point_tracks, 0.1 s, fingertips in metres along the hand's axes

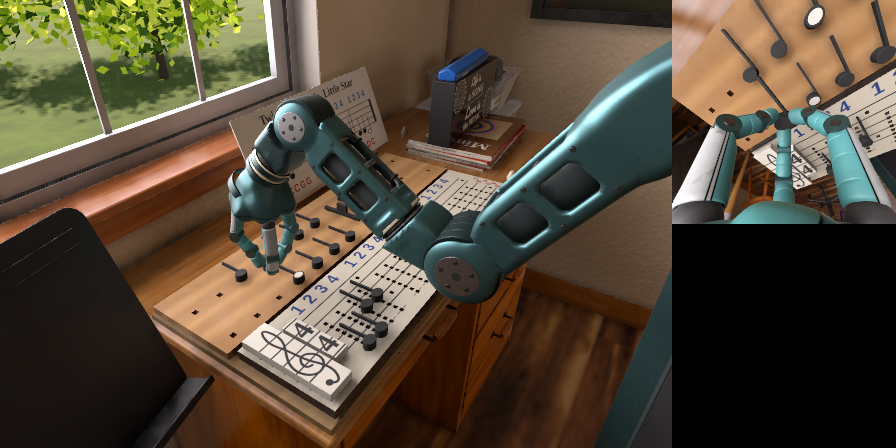R -104 58 745, 2 85 53, 97 11 -21, 14, tips 0 -16 152, 13 7 151, -13 8 152. Base. Camera 528, -3 -85 -53
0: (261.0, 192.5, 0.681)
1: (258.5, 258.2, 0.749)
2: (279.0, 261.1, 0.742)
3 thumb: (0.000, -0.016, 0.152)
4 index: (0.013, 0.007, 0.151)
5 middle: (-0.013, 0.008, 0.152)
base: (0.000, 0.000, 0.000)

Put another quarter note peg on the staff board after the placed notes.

0: (295.7, 189.9, 0.685)
1: (294.8, 256.1, 0.751)
2: (307.2, 257.7, 0.747)
3 thumb: (0.000, -0.005, 0.147)
4 index: (0.000, 0.001, 0.144)
5 middle: (0.000, -0.001, 0.143)
